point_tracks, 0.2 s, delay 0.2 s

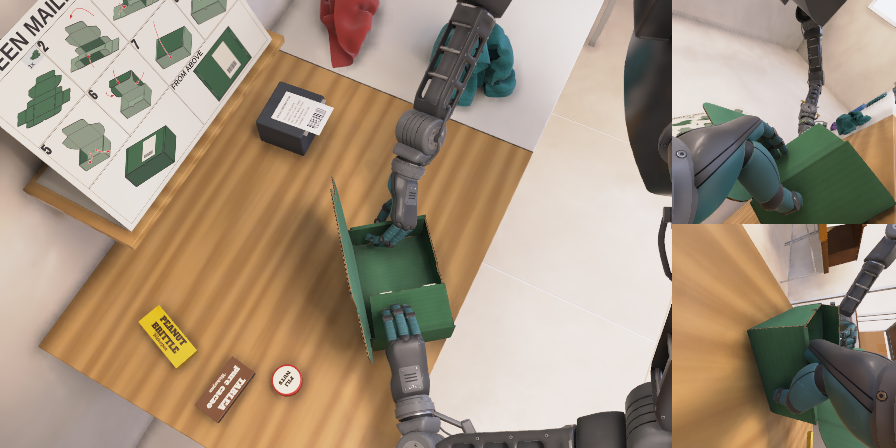R 80 15 1207, -63 49 60, 33 87 -37, 3, tips 19 44 123, 21 62 124, 5 61 124, -12 59 120. L 120 183 1065, -10 -43 90, 14 89 44, 57, tips 15 -9 124, 21 -81 125, 4 -82 125, -12 -81 122. Base. Camera 1138, -4 -42 -91
0: (417.3, 200.0, 1.135)
1: (372.7, 225.7, 1.211)
2: (376.7, 235.6, 1.203)
3: (0.019, 0.044, 0.123)
4: (0.021, 0.062, 0.124)
5: (0.005, 0.061, 0.124)
6: (-0.012, 0.059, 0.120)
10: (417.3, 370.0, 0.957)
11: (404.4, 343.5, 1.082)
12: (400.5, 308.2, 1.048)
13: (0.015, -0.009, 0.124)
14: (0.021, -0.081, 0.125)
15: (0.004, -0.082, 0.125)
16: (-0.012, -0.081, 0.122)
base: (0.000, 0.000, 0.000)

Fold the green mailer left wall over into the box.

0: (419.7, 201.3, 1.149)
1: (374.2, 226.7, 1.222)
2: (377.7, 235.3, 1.215)
3: (0.020, 0.070, 0.108)
4: (0.020, 0.048, 0.119)
5: (0.004, 0.056, 0.121)
6: (-0.012, 0.058, 0.120)
10: (416.6, 362.5, 0.959)
11: (405.1, 342.5, 1.083)
12: (400.9, 311.3, 1.063)
13: (0.015, -0.020, 0.124)
14: (0.021, -0.079, 0.125)
15: (0.004, -0.079, 0.125)
16: (-0.012, -0.077, 0.122)
